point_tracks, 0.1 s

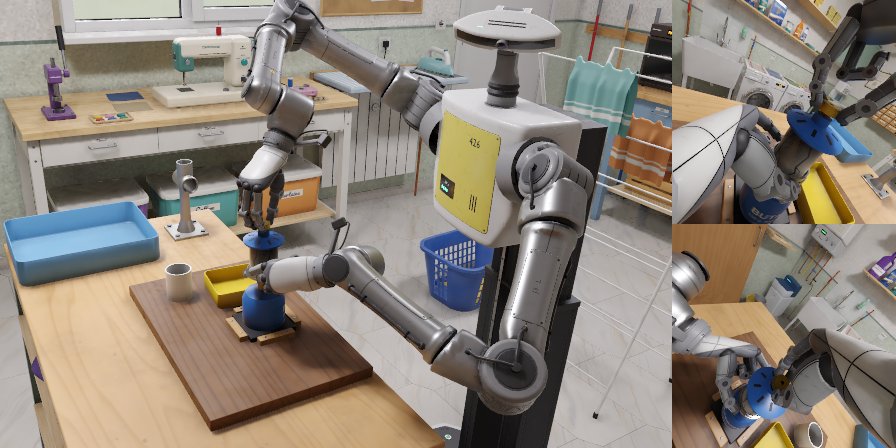R -145 -4 1331, -5 91 41, -56 32 -76, 18, tips 15 32 134, 25 66 136, 6 66 135, -11 46 60. L -144 96 1366, -45 9 89, 88 -15 45, 42, tips 12 -11 134, 16 -90 135, 7 -49 67, -11 -47 60. Base. Camera 818, 4 -91 -41
0: (262.8, 164.2, 1.282)
1: (268.7, 217.9, 1.346)
2: (256.4, 223.9, 1.317)
3: (0.015, 0.032, 0.134)
4: (0.025, 0.066, 0.136)
5: (0.006, 0.066, 0.135)
6: (-0.011, 0.046, 0.060)
10: (287.5, 268.1, 1.259)
11: (279.1, 266.8, 1.380)
12: (251.0, 272.5, 1.352)
13: (0.012, -0.011, 0.134)
14: (0.016, -0.090, 0.135)
15: (0.007, -0.049, 0.067)
16: (-0.011, -0.047, 0.060)
base: (0.000, 0.000, 0.000)

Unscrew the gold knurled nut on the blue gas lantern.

0: (262.3, 164.1, 1.282)
1: (266.1, 219.0, 1.340)
2: (258.6, 222.6, 1.322)
3: (0.015, 0.040, 0.132)
4: (0.024, 0.062, 0.135)
5: (0.006, 0.063, 0.134)
10: (287.1, 268.5, 1.260)
11: (275.4, 267.8, 1.378)
12: (254.3, 272.2, 1.356)
13: (0.016, -0.028, 0.133)
14: (0.016, -0.074, 0.134)
15: (0.007, -0.049, 0.068)
16: (-0.011, -0.046, 0.060)
